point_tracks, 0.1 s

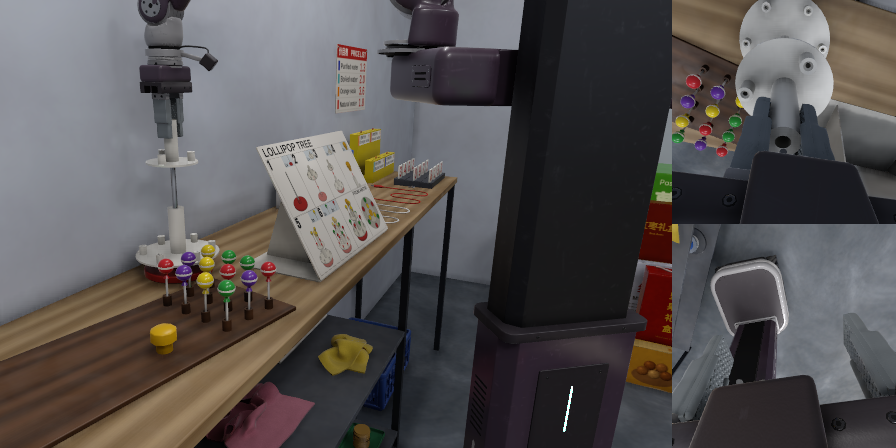R 499 -260 1214, -2 96 28, 98 -4 22, 94. L -325 -182 972, -2 96 29, 32 -26 91, 24. Base. Camera 401, 3 -96 -28
0: (545.9, 65.4, 1.180)
1: (518.0, 116.6, 1.202)
2: (559.3, 117.0, 1.226)
10: (164.6, 66.1, 0.938)
11: (176.2, 129.2, 0.992)
12: (162.2, 131.3, 0.952)
base: (0.000, 0.000, 0.000)

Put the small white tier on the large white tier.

10: (164.8, 69.3, 0.940)
11: (172.6, 132.7, 0.983)
12: (166.2, 133.8, 0.965)
